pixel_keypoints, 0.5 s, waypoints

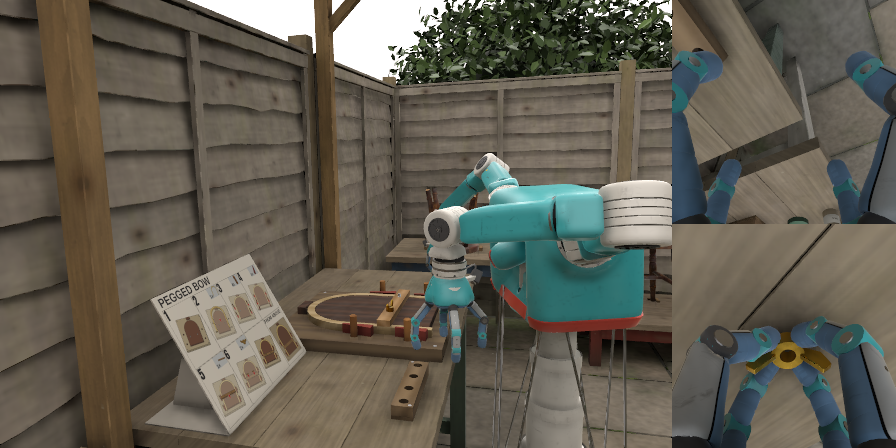R 399 194 2119, 2 99 15, 93 3 -35, 16, tips 0 -13 122, 16 0 123, 0 17 123, -14 0 121. L 206 215 986, 3 99 16, 100 -3 -3, 102, tips 0 58 123, 57 0 123, 0 -58 123, -58 0 123. Base. Camera 557, -4 -99 -15

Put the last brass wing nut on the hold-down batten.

R593522445590569442596569448t500506497i489500495m500488495r507500497 L611580499647674499577676500t500500500i500500500m500500500r500500500 B500500500
